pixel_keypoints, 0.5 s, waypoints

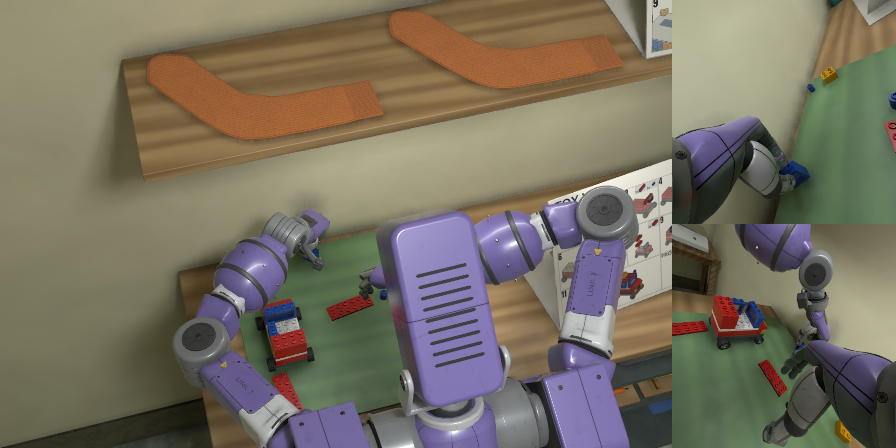R 98 158 1706, 0 59 80, -78 -50 37, 75, tips 15 2 124, 24 91 125, 6 92 125, -10 40 66. L -54 52 1851, -12 50 86, -52 71 -48, 3, tips 15 -33 124, 16 -59 125, 7 -44 69, -10 -40 61. Base. Camera 2361, 0 -59 -81

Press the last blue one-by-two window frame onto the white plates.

R551568500569638499528598501t500500500m500500500r500500499 L502518483493561486499554483t501488496i502513495m500500495r500499497
